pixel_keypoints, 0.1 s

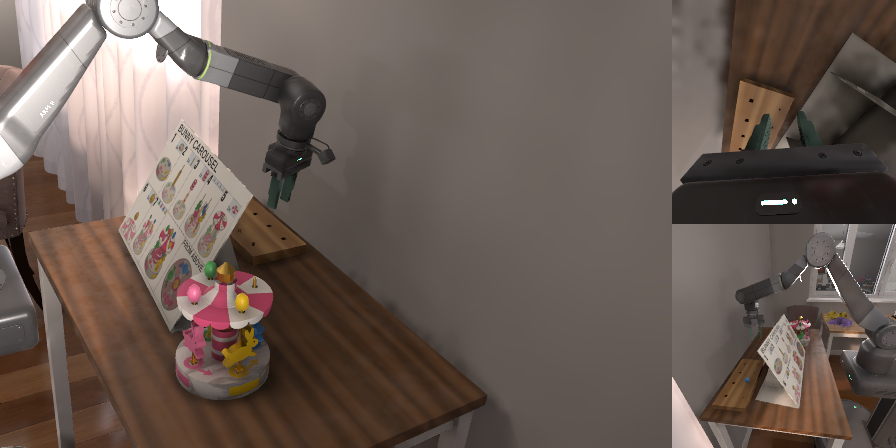R -120 -53 1418, -24 83 50, -51 33 -79, 37. Base. Camera 1570, 10 -89 -45

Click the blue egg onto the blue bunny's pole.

R440380535435447533422459533 B500500500
